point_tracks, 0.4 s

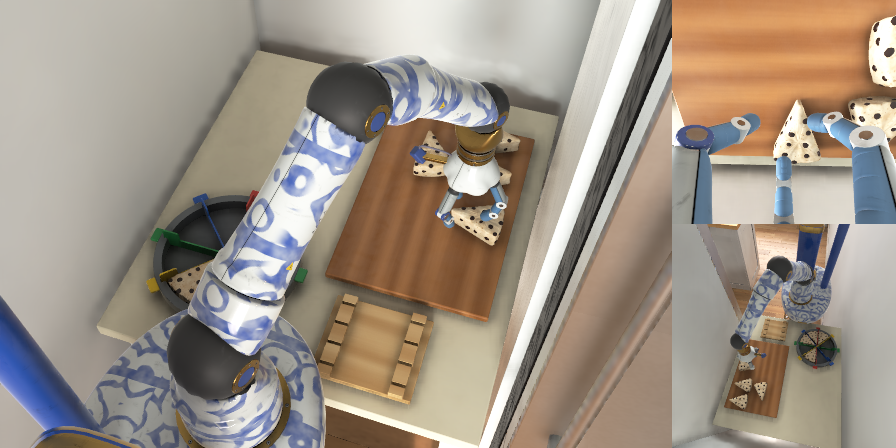R 222 -26 1341, 2 58 82, 74 -56 37, 56, tips 0 -36 146, 31 18 147, -31 18 147. Base. Camera 1167, -3 -58 -82
0: (471.9, 163.6, 1.243)
1: (448.4, 220.2, 1.327)
2: (478.2, 195.9, 1.355)
3: (0.000, -0.036, 0.146)
4: (0.031, 0.018, 0.147)
5: (-0.031, 0.018, 0.147)
base: (0.000, 0.000, 0.000)

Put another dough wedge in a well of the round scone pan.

0: (471.8, 163.7, 1.243)
1: (448.3, 220.3, 1.326)
2: (478.2, 195.9, 1.355)
3: (0.000, -0.035, 0.146)
5: (-0.031, 0.017, 0.147)
base: (0.018, 0.001, -0.003)
